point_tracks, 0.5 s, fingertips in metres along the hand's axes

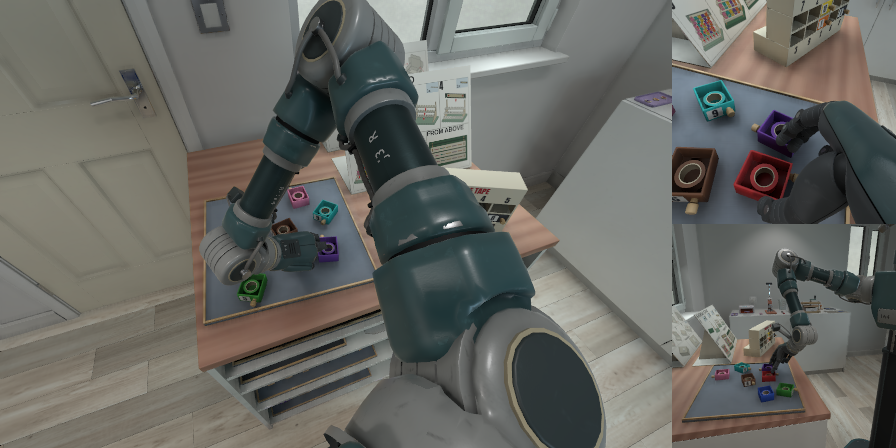R -88 57 664, -12 22 97, 97 -18 16, 55, tips 15 12 125, 23 81 125, 7 82 125, -10 40 66, -21 39 60. Base. Head -50 48. Camera 1420, 0 -67 -74
0: (295.5, 239.4, 0.548)
1: (279.1, 251.6, 0.658)
2: (312.2, 245.1, 0.670)
3 thumb: (0.015, 0.012, 0.125)
4 index: (0.023, 0.081, 0.125)
5 middle: (0.007, 0.082, 0.125)
6 ring: (-0.010, 0.040, 0.066)
7 little: (-0.021, 0.039, 0.060)
base: (0.000, 0.000, 0.000)
head: (-0.872, 0.833)

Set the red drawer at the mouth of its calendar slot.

0: (296.1, 241.7, 0.554)
1: (279.7, 253.6, 0.664)
2: (312.5, 247.0, 0.676)
4 index: (0.023, 0.082, 0.125)
